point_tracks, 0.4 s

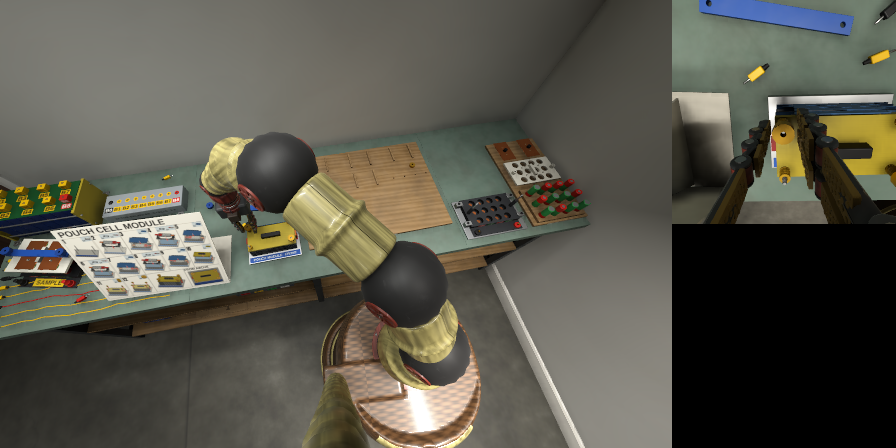R -322 11 938, 0 45 89, 97 -20 10, 31. Camera 942, 1 -45 -89
0: (235.4, 209.6, 0.831)
1: (239.5, 227.5, 0.935)
2: (253.8, 224.6, 0.941)

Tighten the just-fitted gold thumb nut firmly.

0: (235.6, 209.8, 0.831)
1: (240.4, 230.1, 0.931)
2: (252.9, 222.5, 0.945)
